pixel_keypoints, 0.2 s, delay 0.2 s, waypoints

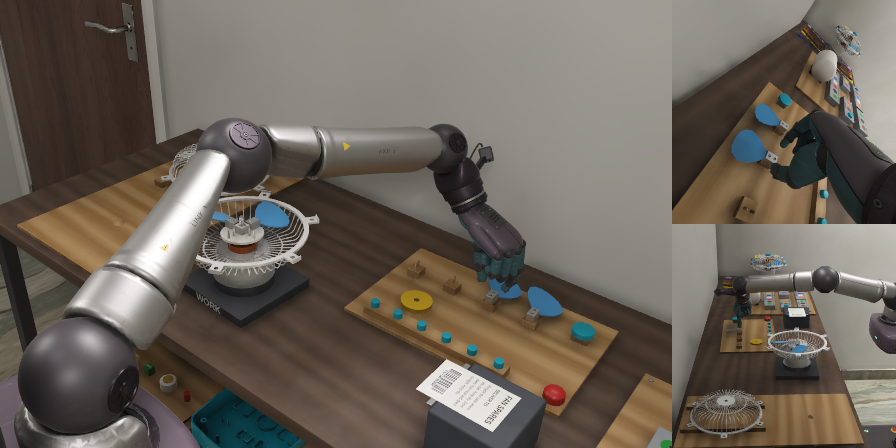R 260 91 1188, -3 86 52, 79 34 -52, 15, tips 15 26 125, 15 68 126, 6 43 74, -10 40 66, -22 39 59. Base. Camera 751, 3 -86 -52

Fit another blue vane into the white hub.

R664508512646595510662605512t500499500i500500500m500500500r500500500l501500499 B500500500
